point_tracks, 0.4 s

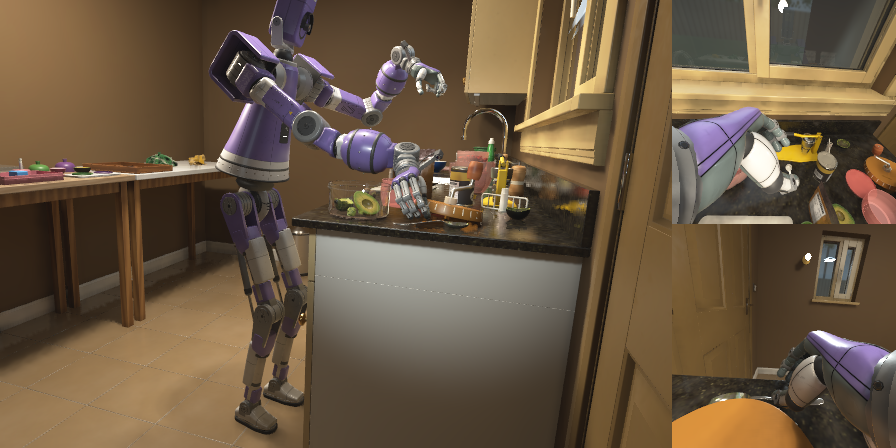R 197 -27 989, 27 88 -38, -51 -20 -84, 20, tips 15 29 124, 21 64 126, 4 64 125, -12 65 121. L 333 -468 1556, -11 89 -44, -99 -7 12, 44, tips 15 -17 124, 24 -77 126, 6 -76 125, -10 -40 66. Base. Camera 1099, 4 -98 -19
0: (404.9, 166.4, 1.035)
1: (425.7, 212.8, 1.006)
2: (419.6, 208.8, 0.972)
3: (0.015, 0.029, 0.124)
4: (0.021, 0.064, 0.126)
5: (0.004, 0.064, 0.125)
6: (-0.012, 0.065, 0.121)
10: (429.8, 66.2, 1.610)
11: (419.9, 90.7, 1.560)
12: (438.4, 91.2, 1.552)
13: (0.015, -0.017, 0.124)
14: (0.024, -0.077, 0.126)
15: (0.006, -0.076, 0.125)
16: (-0.010, -0.040, 0.066)
base: (0.000, 0.000, 0.000)

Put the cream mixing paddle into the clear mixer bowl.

0: (404.5, 157.9, 1.033)
1: (426.2, 204.7, 1.009)
2: (418.6, 199.3, 0.967)
3: (0.015, 0.024, 0.124)
4: (0.021, 0.069, 0.126)
5: (0.004, 0.069, 0.125)
6: (-0.012, 0.070, 0.121)
10: (429.7, 66.2, 1.609)
11: (420.0, 90.6, 1.560)
12: (438.2, 91.2, 1.552)
15: (0.006, -0.077, 0.125)
